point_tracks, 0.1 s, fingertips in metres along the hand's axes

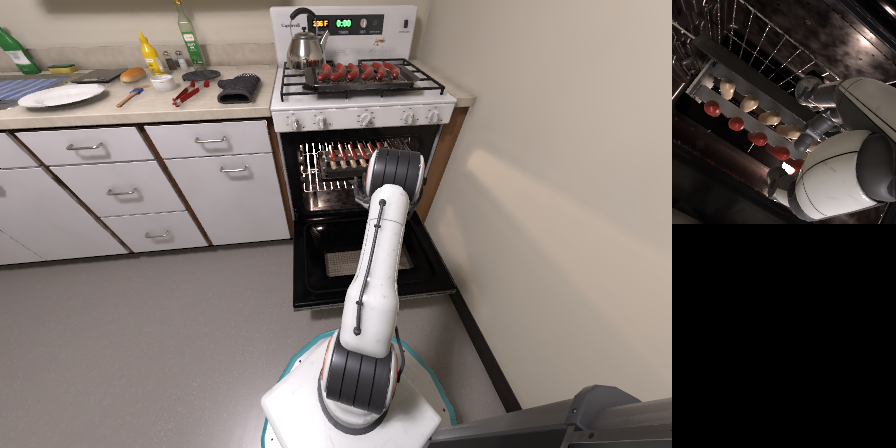R 155 -233 1032, -10 -98 17, -7 18 98, 69, tips 27 70 171, 35 187 155, 6 133 178, -22 180 159, -41 114 155. Base. Head -40 46. Camera 1253, 0 -70 -72
0: (373.8, 196.1, 1.012)
1: (372.7, 165.6, 0.988)
2: (368.2, 173.7, 1.076)
3 thumb: (0.027, 0.070, 0.171)
4 index: (0.035, 0.187, 0.155)
5 middle: (0.006, 0.133, 0.178)
6 ring: (-0.022, 0.180, 0.159)
7 little: (-0.041, 0.114, 0.155)
base: (0.000, 0.000, 0.000)
head: (-0.698, 0.799)

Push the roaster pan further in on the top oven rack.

0: (373.4, 193.1, 1.015)
1: (372.0, 162.7, 0.995)
2: (367.7, 171.6, 1.082)
4 index: (0.035, 0.190, 0.153)
6 ring: (-0.022, 0.185, 0.157)
